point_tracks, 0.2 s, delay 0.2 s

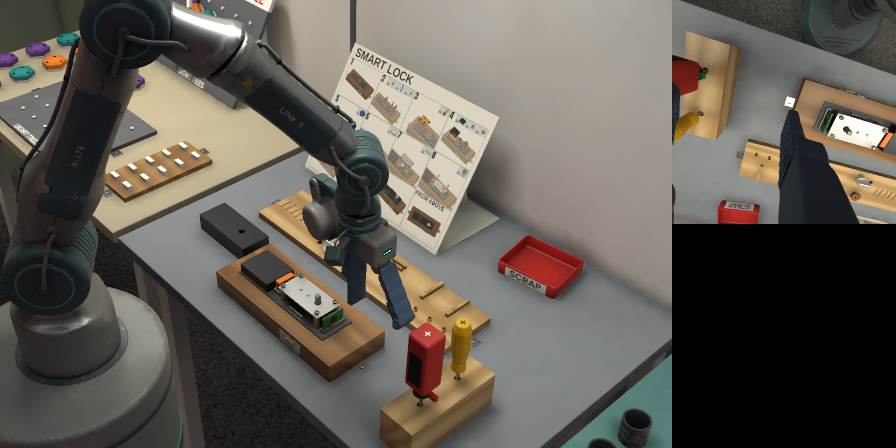R 36 114 1433, 1 80 60, -66 -45 60, 90. Camera 1158, -1 -80 -61
0: (358.4, 234.9, 1.361)
1: (382.2, 312.9, 1.400)
2: (334.9, 278.4, 1.466)

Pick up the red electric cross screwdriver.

0: (381.7, 219.0, 1.298)
1: (402.7, 299.7, 1.340)
2: (356.8, 267.1, 1.400)
